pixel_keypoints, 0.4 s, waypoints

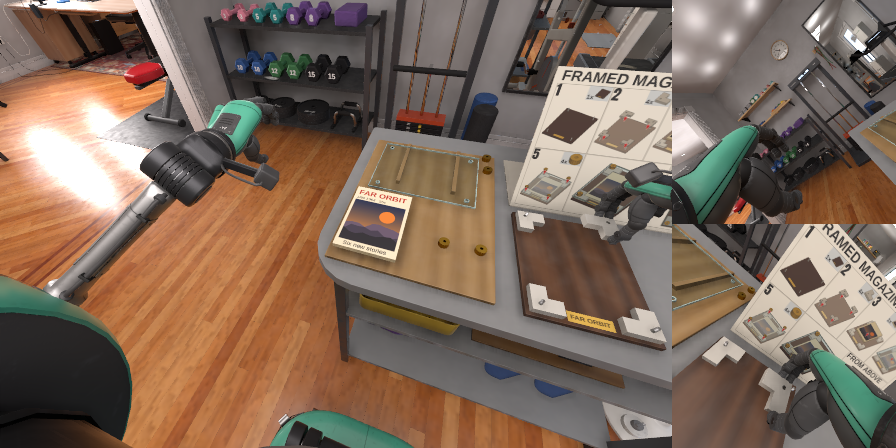R 527 3 526, 4 67 74, 32 -72 62, 46, tips 15 15 124, 24 76 125, 6 76 125, -10 43 56, -22 42 51. L -133 -163 524, 13 -2 99, -19 98 4, 57, tips 15 -11 124, 24 -83 125, 6 -83 126, -10 -40 66, -22 -39 60. Base. Head 19 42. Camera 1295, -4 -66 -75

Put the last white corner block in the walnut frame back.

R841427534792513540783485520t502523496i499489498m499490497r500500500l500500500 L400336500t500500500m500499500r500500500l500499500 B500500500 E500499
